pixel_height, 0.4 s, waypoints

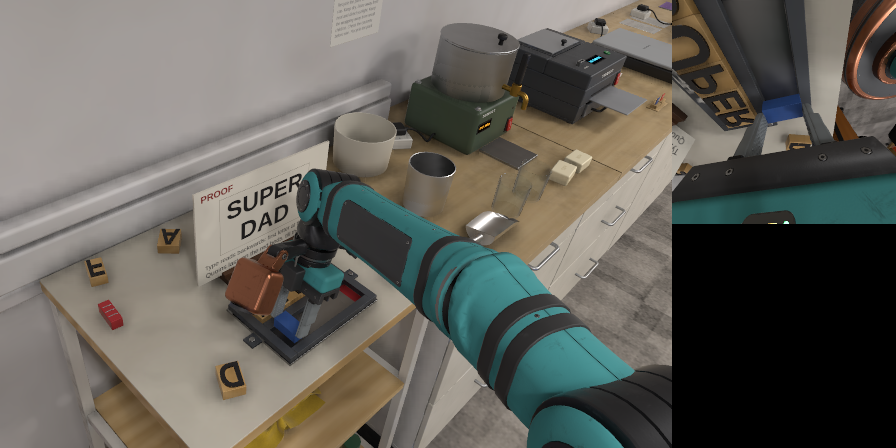R 2 711 652, -20 96 -21, 73 0 -68, 50. Camera 759, 7 61 79, 99 -11 0

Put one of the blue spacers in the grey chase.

R286322043500500500490
